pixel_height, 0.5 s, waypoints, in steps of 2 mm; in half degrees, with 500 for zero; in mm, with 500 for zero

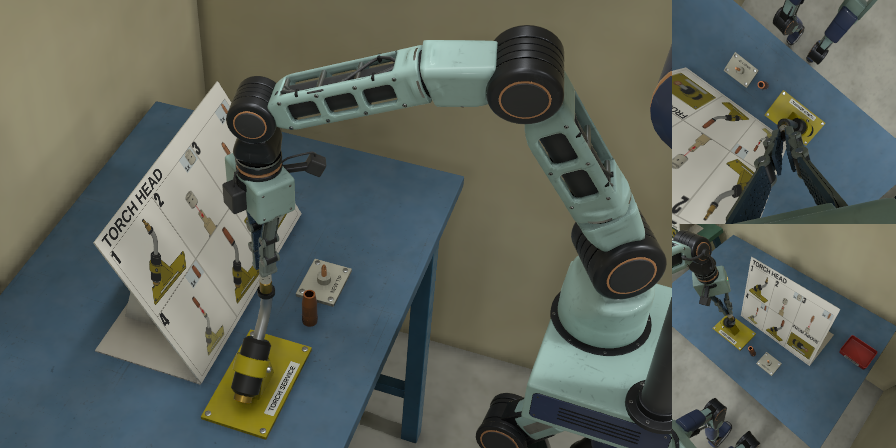R -101 1183 1155, 0 100 0, 53 0 -85, 7. Camera 2217, 0 69 72, 100 0 0

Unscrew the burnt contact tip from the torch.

R263258518500377501493
